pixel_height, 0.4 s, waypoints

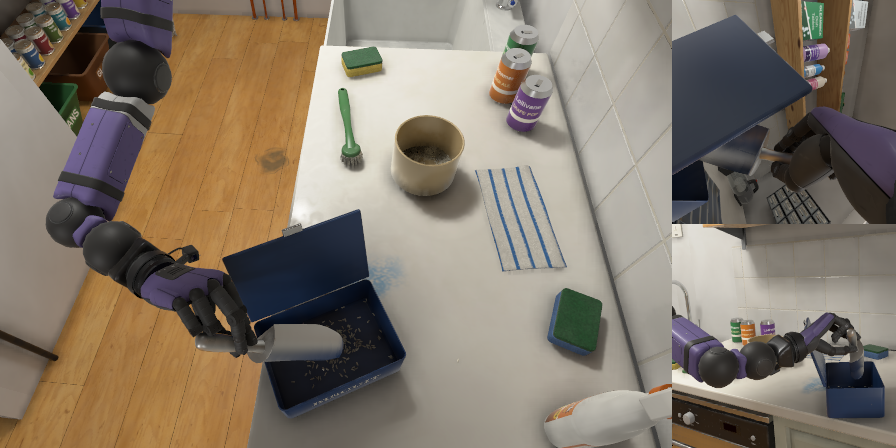R -132 513 150, 54 41 -73, 65 -76 5, 10, tips 15 34 122, 23 58 122, 6 58 123, -8 29 64, -17 31 57. Base. Camera 710, -2 85 53, 100 3 0

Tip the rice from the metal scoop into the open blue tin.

R237346209500500500490t504521492i499490497m500493497r500500499l502499502 B500500500
